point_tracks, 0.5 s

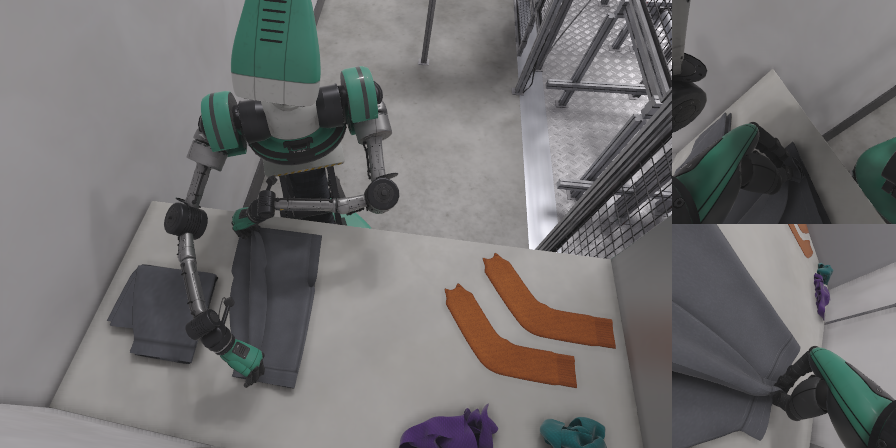R -232 409 1035, -6 79 61, 98 18 -13, 1, tips 15 35 125, 21 51 126, 8 51 127, -12 47 122, -28 49 109. L -283 13 1261, 7 49 87, 98 13 -16, 0, tips 15 -41 124, 21 -55 126, 4 -53 125, -12 -47 122, -28 -49 110. Base. Camera 1950, -8 -49 -87
0: (247.3, 345.7, 0.961)
1: (247.3, 370.4, 1.036)
2: (254.4, 372.2, 1.034)
3: (0.015, 0.035, 0.125)
4: (0.021, 0.051, 0.126)
5: (0.008, 0.051, 0.127)
6: (-0.012, 0.047, 0.122)
7: (-0.028, 0.049, 0.109)
10: (240.4, 208.0, 1.157)
11: (253.7, 227.2, 1.260)
12: (248.0, 226.4, 1.263)
13: (0.015, -0.041, 0.124)
14: (0.021, -0.055, 0.126)
15: (0.004, -0.053, 0.125)
16: (-0.012, -0.047, 0.122)
17: (-0.028, -0.049, 0.110)
base: (0.000, 0.000, 0.000)

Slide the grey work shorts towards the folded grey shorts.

0: (253.5, 347.3, 0.962)
1: (247.3, 370.2, 1.037)
2: (254.2, 372.4, 1.036)
3: (0.020, 0.076, 0.103)
4: (0.018, 0.027, 0.114)
5: (0.005, 0.037, 0.119)
6: (-0.012, 0.048, 0.122)
7: (-0.028, 0.050, 0.109)
10: (247.6, 209.6, 1.159)
11: (253.6, 227.6, 1.265)
12: (247.8, 226.3, 1.264)
13: (0.021, -0.077, 0.103)
14: (0.019, -0.032, 0.114)
15: (0.005, -0.043, 0.120)
16: (-0.012, -0.048, 0.122)
